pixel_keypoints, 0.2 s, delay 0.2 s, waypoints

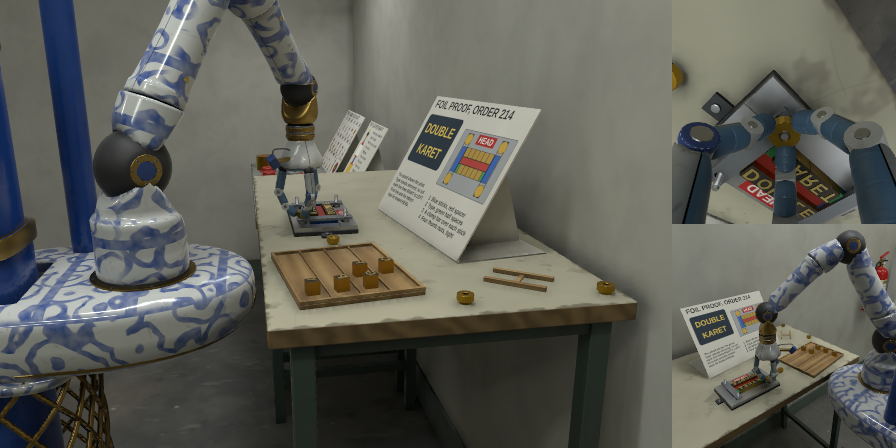R -71 -30 1291, 1 97 26, -43 -23 87, 18, tips 0 -16 145, 16 6 146, -14 10 146. Base. Camera 359, -2 -96 -26

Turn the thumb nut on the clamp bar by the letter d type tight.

R464392501463479506468475496t500522487i470490480m528479478 B500500500
